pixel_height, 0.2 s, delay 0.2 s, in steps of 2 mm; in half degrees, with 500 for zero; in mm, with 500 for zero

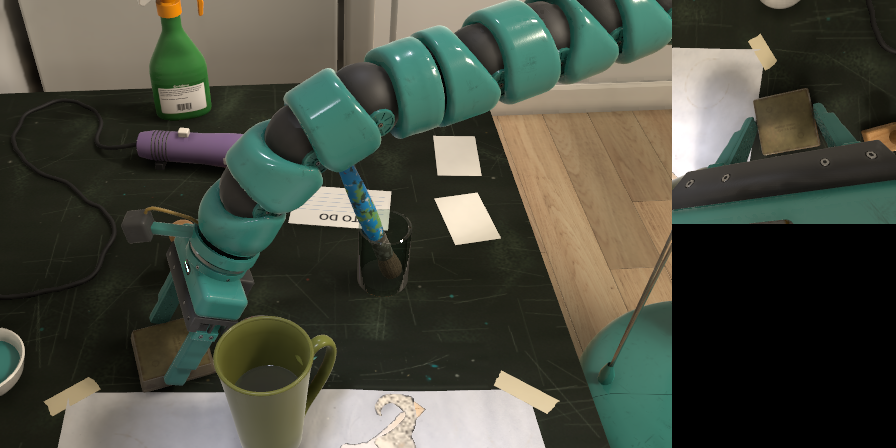R -175 681 551, -47 87 -16, -33 -1 94, 75. Camera 1457, 0 68 73, 100 0 0

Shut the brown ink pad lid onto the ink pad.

R169344386500500500510
